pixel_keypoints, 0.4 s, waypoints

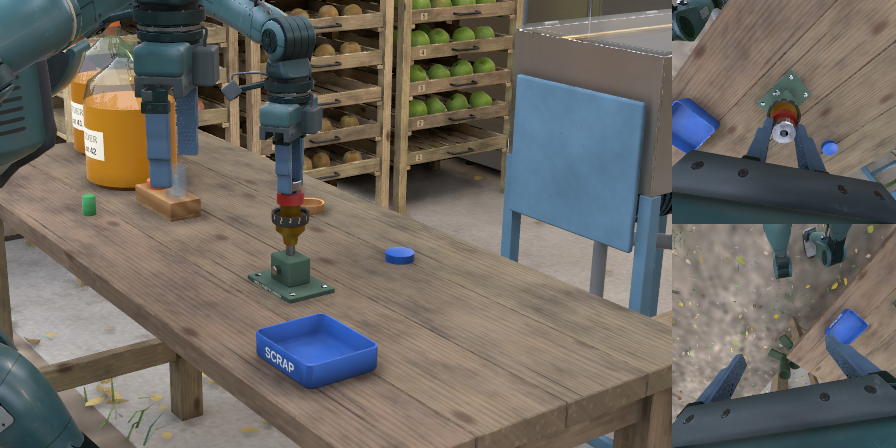R -162 -66 1125, -1 95 32, 9 -32 94, 110. L -67 -62 1634, 0 95 32, 35 -30 89, 31. Base. Camera 622, 1 -95 -32

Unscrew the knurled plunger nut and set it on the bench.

R336222500324426500353377500 L453315500450433491456437509 B500500500
